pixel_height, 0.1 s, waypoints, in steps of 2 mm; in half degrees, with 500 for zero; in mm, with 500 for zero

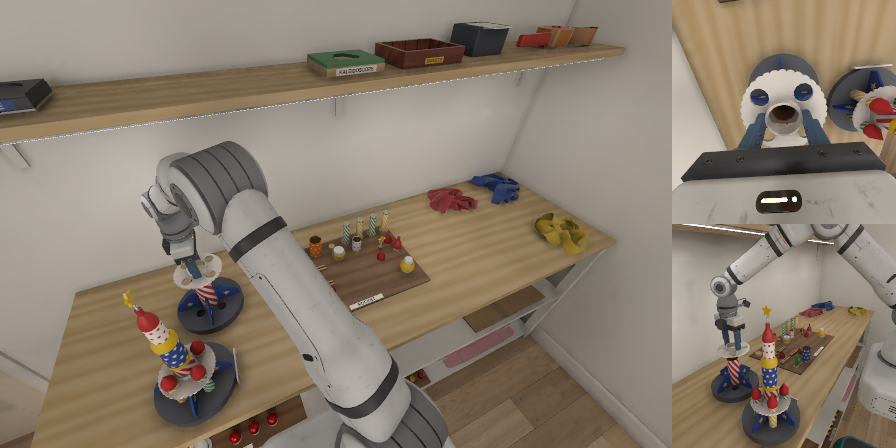R -390 610 514, 0 100 0, 38 0 -93, 51. Camera 1586, 0 66 75, 100 0 0

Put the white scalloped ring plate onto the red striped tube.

R194270478500497500495
